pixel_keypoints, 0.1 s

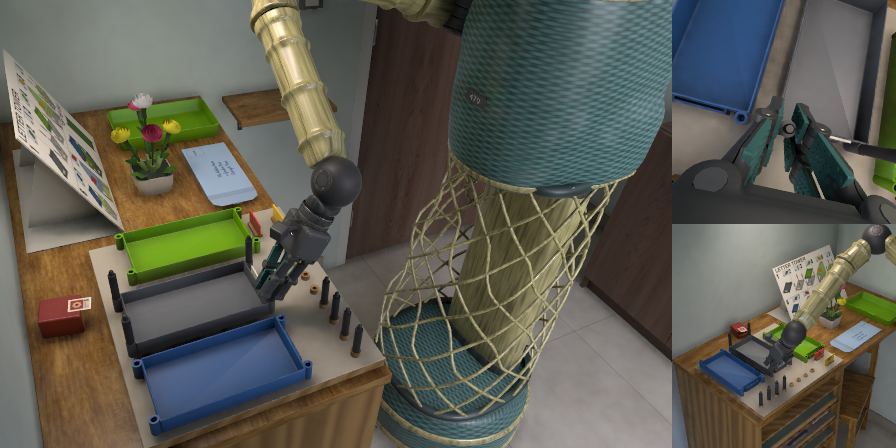R -117 113 1058, -51 80 33, -46 -57 68, 13. Base. Camera 838, 8 -78 -62

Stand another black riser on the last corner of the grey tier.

R466523509436606514433596506 B500500500
